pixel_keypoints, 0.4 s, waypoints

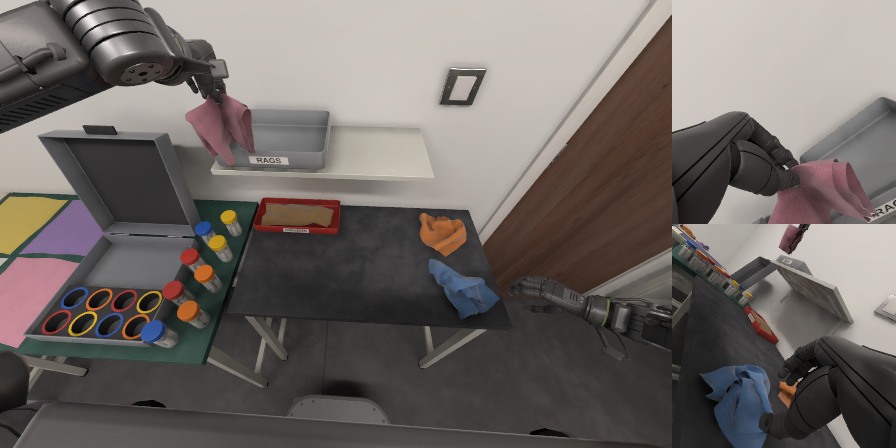R 461 189 621, -40 31 87, -69 -72 -6, 40, tips 13 13 105, 17 66 105, 3 66 105, -11 66 102, -23 68 92. L -206 -229 435, -2 27 96, 4 96 -26, 0, tips 11 -31 105, 18 -44 106, 2 -43 106, -10 -36 101, -24 -40 92. Base. Camera 709, 0 -63 -78

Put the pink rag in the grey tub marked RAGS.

R741607500689622500675600500t500500500i500500500m500500500r500500500l500500500 L352246574387347548388334550t504473488i498515493m502508496r500501500l500499500 B500500500
